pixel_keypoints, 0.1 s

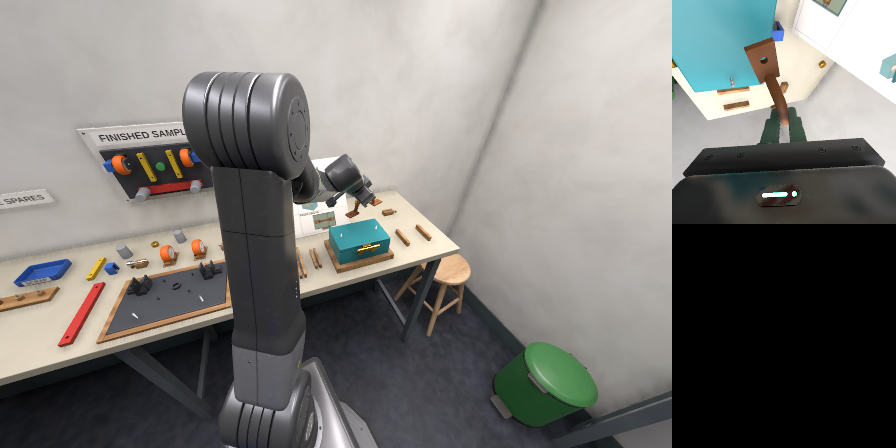R 102 -90 789, 36 20 91, -60 -70 39, 12. Base. Camera 613, 0 -79 -61

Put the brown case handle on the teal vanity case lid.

R511451481527473477524466474 B500500500
